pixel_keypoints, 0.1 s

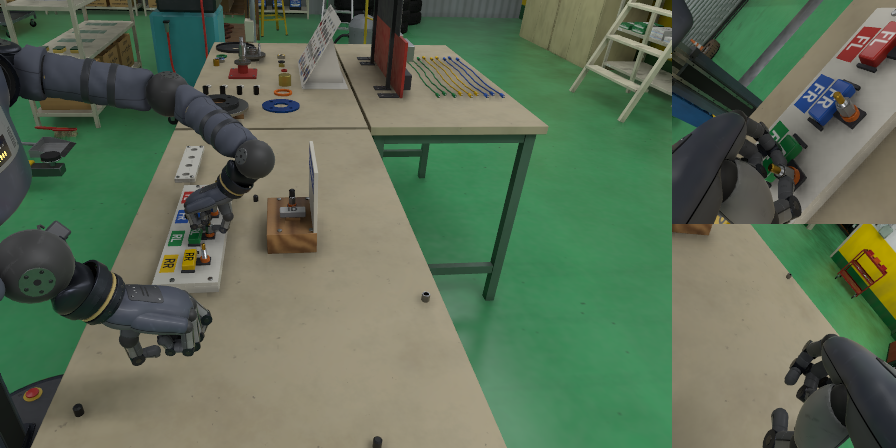R -213 169 660, 2 84 55, 88 -28 39, 15, tips 17 26 106, 17 68 108, 7 44 74, -10 40 66, -21 39 59. L -269 19 1064, -10 85 52, 98 17 -10, 3, tips 18 -33 106, 19 -58 108, 6 -45 63, -10 -42 56, -22 -41 51. Base. Camera 621, 3 -85 -52

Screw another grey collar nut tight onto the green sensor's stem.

R318585500327697502349684499t500499501i500500500m500500500r500500500l500500500 L369437498376513499369509503t501491495i501509495m500500500r500500500l500500500 B500500500
